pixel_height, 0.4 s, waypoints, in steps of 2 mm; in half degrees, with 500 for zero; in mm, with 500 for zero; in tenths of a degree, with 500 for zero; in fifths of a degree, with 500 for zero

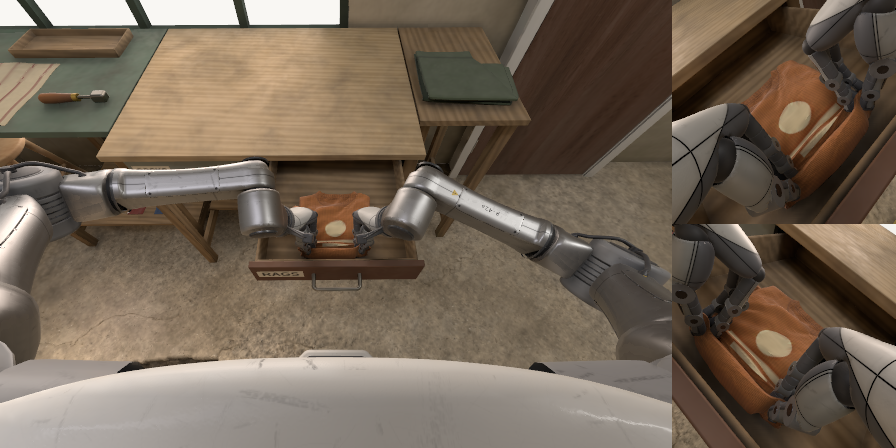R 62 652 327, -9 97 -23, -33 19 92, 0, tips 17 39 135, 23 56 136, 5 55 137, -11 52 131. L -67 653 326, 9 97 -24, -34 -20 -92, 2, tips 16 -37 135, 23 -54 136, 6 -56 136, -11 -53 132. Base. Head 0 59. Camera 1386, 0 86 51, 100 0 0

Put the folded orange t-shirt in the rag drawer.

R360244367500500500524t499493499i502517499m502516498r500517500 L309245366500500500522t499505500i502482500m501486499r500484500 B500500500
